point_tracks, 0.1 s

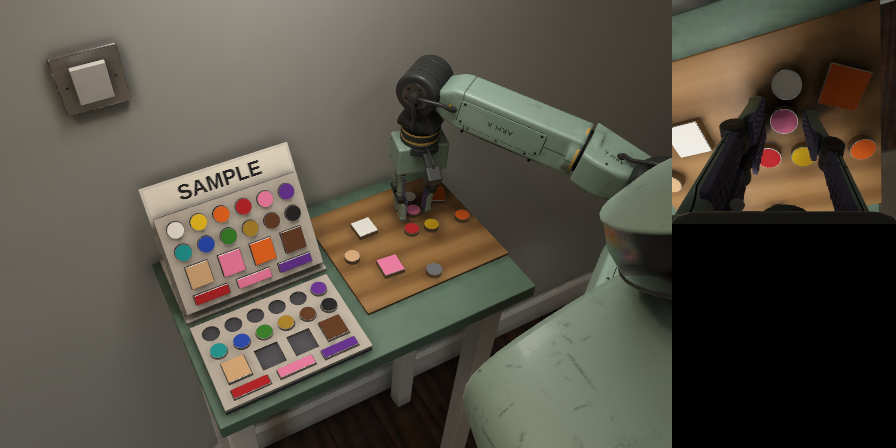R 136 -36 1155, 1 70 71, 98 -16 14, 34. Base. Camera 833, -1 -70 -72
0: (417.7, 149.3, 1.069)
1: (397.6, 205.0, 1.151)
2: (427.4, 200.2, 1.159)
base: (0.000, 0.000, 0.000)

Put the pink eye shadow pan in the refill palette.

0: (417.8, 149.3, 1.069)
1: (401.5, 204.3, 1.152)
2: (423.6, 200.8, 1.158)
